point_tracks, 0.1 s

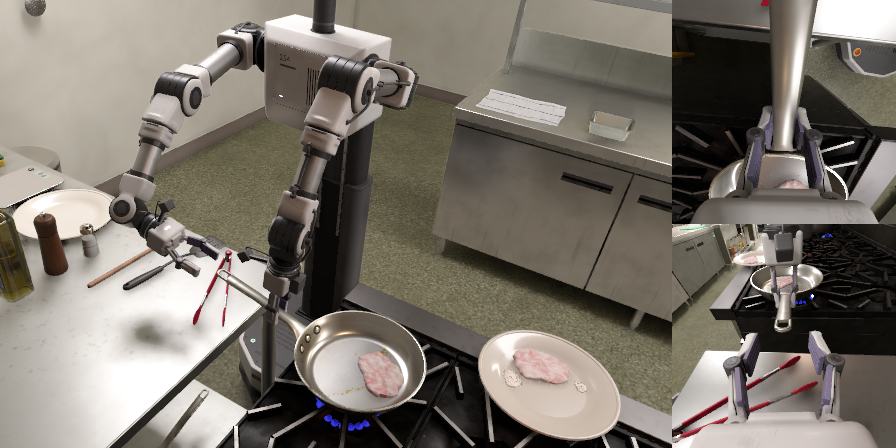R -295 85 1223, 84 52 -15, -43 47 -77, 60. L -130 194 1192, -17 80 58, 45 -46 77, 24. Camera 917, 8 -83 -55
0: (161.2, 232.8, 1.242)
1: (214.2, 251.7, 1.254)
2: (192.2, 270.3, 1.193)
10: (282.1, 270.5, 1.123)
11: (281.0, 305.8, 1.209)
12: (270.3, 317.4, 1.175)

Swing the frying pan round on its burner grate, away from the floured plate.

0: (162.2, 233.2, 1.241)
1: (215.1, 252.2, 1.253)
2: (193.0, 270.8, 1.192)
10: (281.5, 270.9, 1.121)
11: (277.4, 309.3, 1.198)
12: (272.7, 314.7, 1.182)
